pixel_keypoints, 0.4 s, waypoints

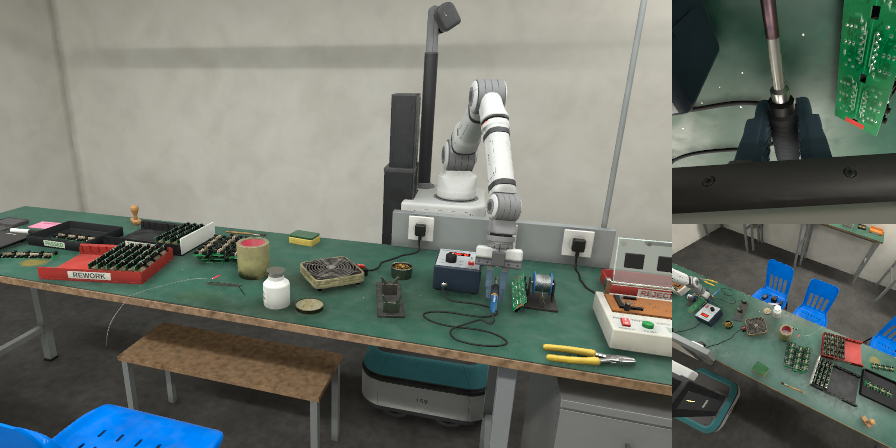R 406 180 1232, -9 99 6, 94 10 -33, 19. Base. Camera 569, 0 -95 -30

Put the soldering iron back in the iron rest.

R659533504651601503659602509
